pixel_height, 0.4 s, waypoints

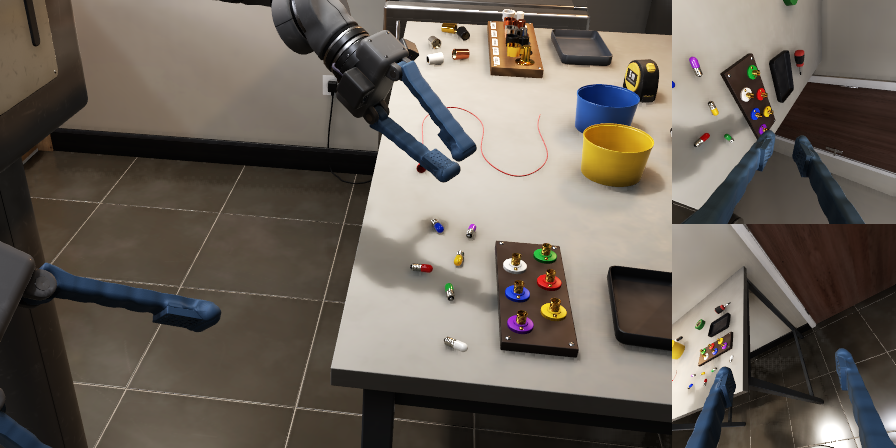R -108 376 370, 79 60 11, -19 42 -89, 124. L 137 398 787, 66 48 -58, 31 -87 -38, 24. Camera 547, 1 53 85, 100 -1 0

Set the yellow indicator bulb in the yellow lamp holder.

R167407171500500500500 L467179122553467539500
